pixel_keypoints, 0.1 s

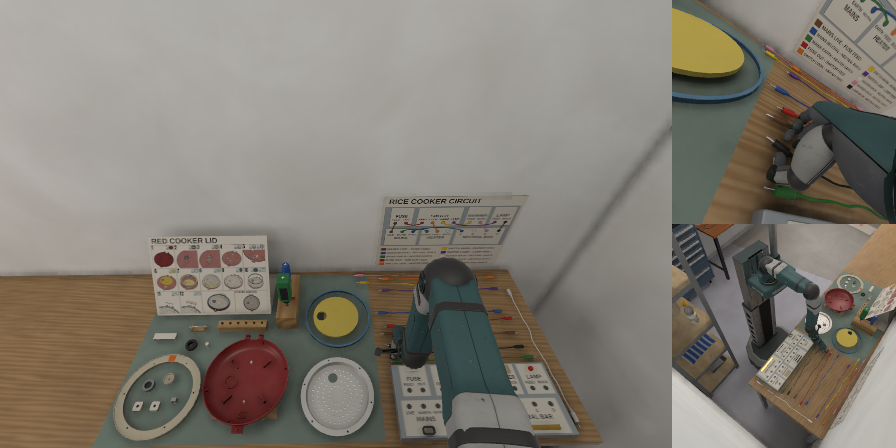R 194 424 1065, -13 72 68, 24 -64 73, 12, tips 18 28 106, 17 66 108, 7 43 74. Base. Camera 1026, 0 -75 -66

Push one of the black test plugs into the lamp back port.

R565658502555692499556675505t500500500i500500500m500500500 B500500500
